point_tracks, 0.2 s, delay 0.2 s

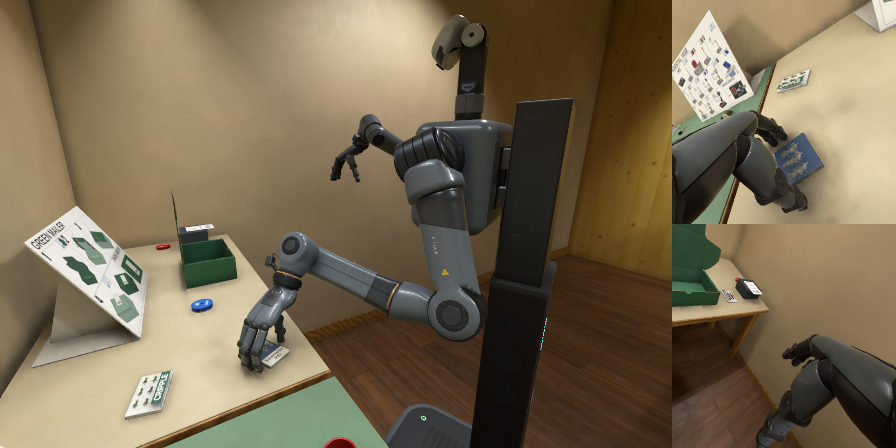R 37 -183 1224, 1 97 25, -78 -15 60, 96, tips 17 -13 122, 29 106 123, 6 107 125, -18 107 121. L -152 268 660, 1 97 25, 54 -21 81, 79, tips 17 1 124, 28 -94 125, 6 -96 124, -17 -95 121. Base. Camera 440, -1 -97 -25
0: (344.2, 146.3, 1.194)
1: (356.3, 178.1, 1.189)
2: (333.0, 176.4, 1.260)
3: (0.017, -0.013, 0.122)
4: (0.029, 0.106, 0.123)
5: (0.006, 0.107, 0.125)
6: (-0.018, 0.107, 0.121)
10: (260.3, 296.6, 0.630)
11: (280.1, 335.3, 0.701)
12: (246.4, 360.5, 0.620)
13: (0.017, 0.001, 0.124)
14: (0.028, -0.094, 0.125)
15: (0.006, -0.096, 0.124)
16: (-0.017, -0.095, 0.121)
base: (0.000, 0.000, 0.000)

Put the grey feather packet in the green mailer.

0: (344.0, 146.2, 1.194)
1: (356.2, 178.0, 1.189)
2: (332.9, 176.4, 1.259)
10: (260.0, 298.0, 0.630)
11: (276.6, 339.0, 0.692)
12: (251.0, 358.5, 0.630)
13: (0.017, -0.008, 0.125)
14: (0.028, -0.088, 0.125)
15: (0.006, -0.091, 0.125)
16: (-0.017, -0.088, 0.121)
